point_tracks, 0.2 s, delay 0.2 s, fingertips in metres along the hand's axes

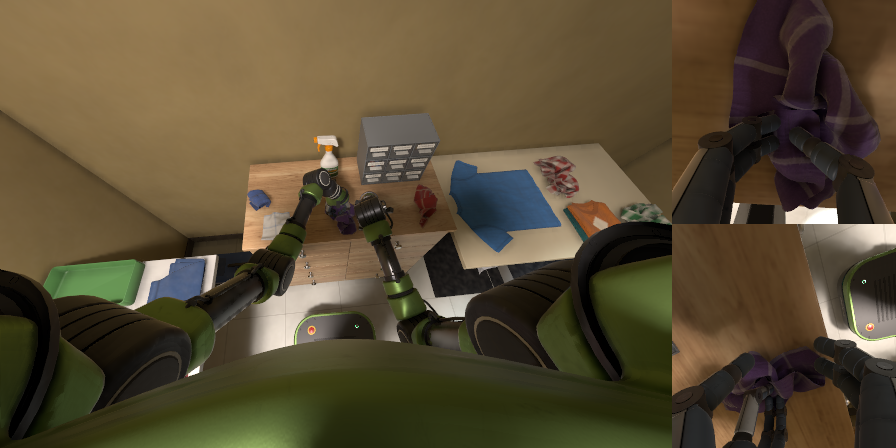R 114 -25 875, 2 33 94, -16 93 -32, 58, tips 0 -38 146, 12 37 147, -12 37 147. L 6 -50 963, 0 46 89, 100 -8 4, 8, tips 0 14 146, 12 -12 147, -12 -11 147. Base. Camera 1015, 0 -46 -89
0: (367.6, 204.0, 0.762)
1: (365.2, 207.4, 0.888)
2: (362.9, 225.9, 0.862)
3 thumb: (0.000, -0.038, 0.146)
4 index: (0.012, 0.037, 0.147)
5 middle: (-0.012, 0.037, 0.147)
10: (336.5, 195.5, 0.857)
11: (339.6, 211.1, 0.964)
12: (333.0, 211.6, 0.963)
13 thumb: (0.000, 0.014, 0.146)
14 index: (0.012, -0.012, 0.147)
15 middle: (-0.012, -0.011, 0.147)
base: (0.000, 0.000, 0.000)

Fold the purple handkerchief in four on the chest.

0: (367.6, 203.9, 0.762)
1: (365.2, 207.4, 0.888)
2: (362.9, 225.9, 0.863)
4 index: (0.012, 0.038, 0.147)
5 middle: (-0.012, 0.038, 0.147)
10: (336.5, 195.6, 0.857)
11: (338.7, 211.3, 0.964)
12: (334.0, 211.7, 0.964)
13 thumb: (0.000, 0.004, 0.145)
14 index: (0.012, -0.003, 0.146)
15 middle: (-0.012, -0.002, 0.146)
